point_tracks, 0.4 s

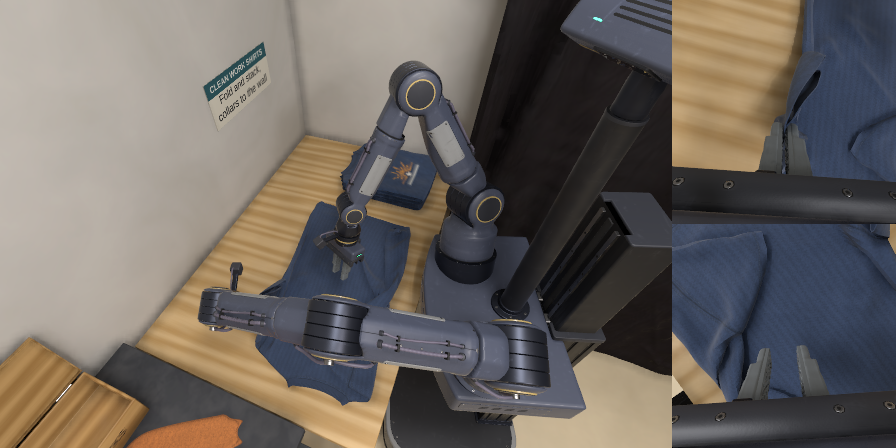R 13 137 1029, -11 79 60, -63 -52 57, 26. L -221 218 970, 13 20 97, 98 12 -16, 3. Base. Camera 980, -5 -67 -74
0: (344.8, 238.6, 0.958)
1: (344.6, 275.5, 1.016)
2: (334.4, 266.0, 1.042)
10: (235.5, 304.5, 0.853)
11: (257.4, 304.2, 0.968)
12: (249.3, 302.9, 0.971)
base: (0.000, 0.000, 0.000)

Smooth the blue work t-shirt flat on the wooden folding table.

0: (362.4, 223.4, 0.990)
1: (359.0, 258.5, 1.055)
2: (351.0, 248.1, 1.083)
10: (251.0, 301.7, 0.851)
11: (268.2, 305.9, 0.964)
12: (261.1, 304.7, 0.967)
base: (0.000, 0.000, 0.001)
